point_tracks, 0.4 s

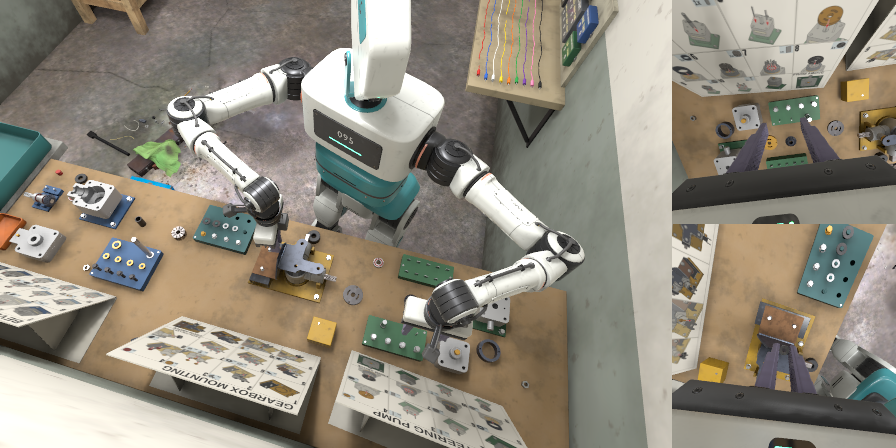R -165 56 1030, -2 46 89, 10 -88 46, 18. L 197 254 864, -2 47 88, -96 -24 11, 60. Base. Camera 1090, 2 -47 -88
0: (269.4, 223.2, 0.923)
1: (274.0, 249.4, 1.021)
2: (276.4, 237.0, 1.038)
10: (432.9, 319.7, 0.759)
11: (402.9, 327.5, 0.869)
12: (437.0, 337.0, 0.860)
base: (0.000, 0.000, 0.000)

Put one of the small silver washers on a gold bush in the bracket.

0: (288.6, 238.1, 0.911)
1: (292.0, 263.4, 1.008)
2: (293.2, 251.4, 1.025)
